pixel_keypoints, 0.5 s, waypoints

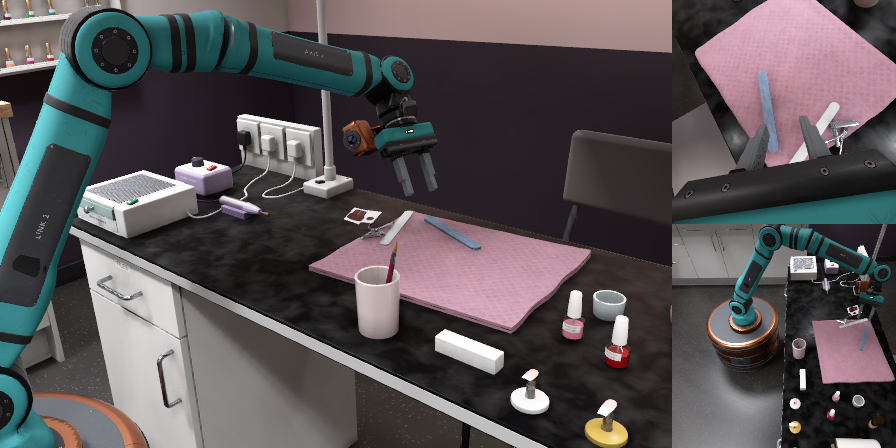R 164 -73 1304, 27 95 -16, -90 20 -38, 43. Camera 529, -5 -92 -38

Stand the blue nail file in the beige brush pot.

R578391521608470522582479523
